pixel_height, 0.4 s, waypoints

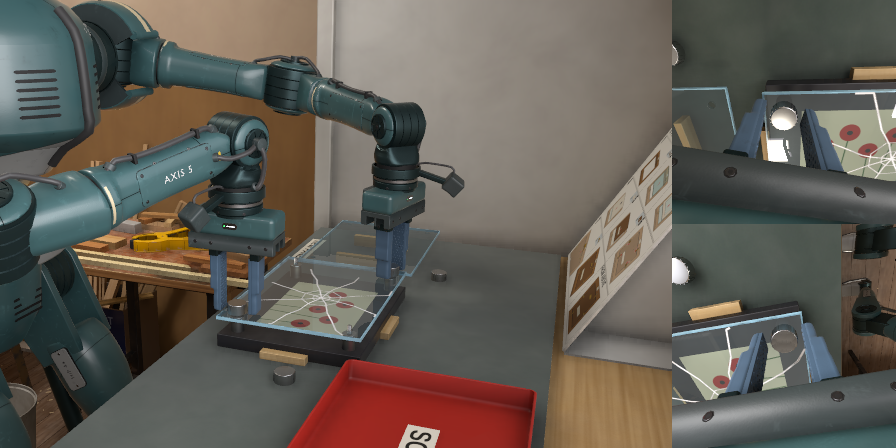R -117 361 870, -1 100 1, -97 -1 26, 36. L 90 363 1023, 0 100 1, -54 1 -84, 36. Base. Camera 431, 1 28 96, 100 -2 0

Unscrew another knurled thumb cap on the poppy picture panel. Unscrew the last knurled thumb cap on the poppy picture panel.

R237300069500500500464 L390264068500500500464 B499500500
